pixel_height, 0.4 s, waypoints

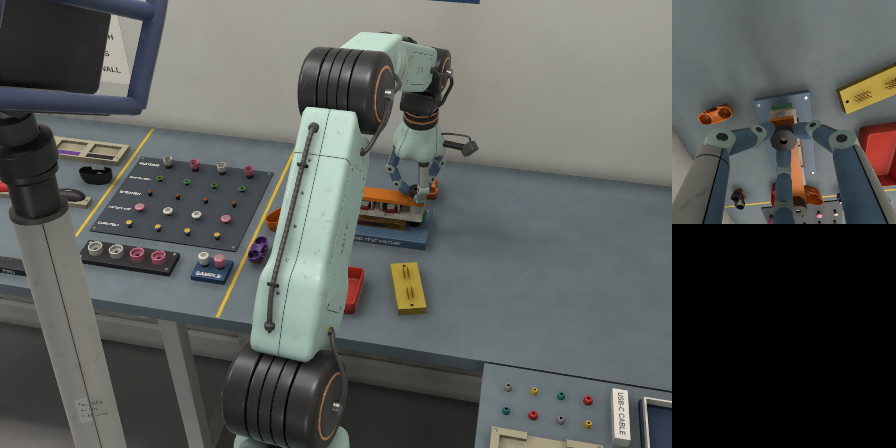R 127 900 1145, 0 100 0, -79 0 -61, 23, tips 0 -20 146, 16 10 146, -17 10 146. Base. Camera 1002, -1 65 76, 100 2 0

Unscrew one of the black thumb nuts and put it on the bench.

R416188104500503500487t500501500i499500500m501500500 B500500500
